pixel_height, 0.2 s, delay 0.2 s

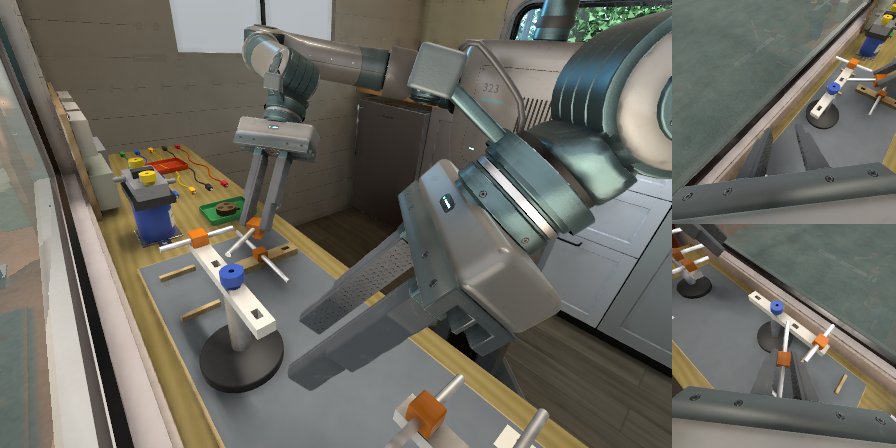R -116 260 456, -18 78 -60, -96 -1 28, 23. L -8 214 182, -64 77 5, 7 0 100, 43. Base. Camera 436, 2 49 87, 100 -5 0

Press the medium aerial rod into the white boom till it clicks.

R233230184500538499477 L314341222 B500500500
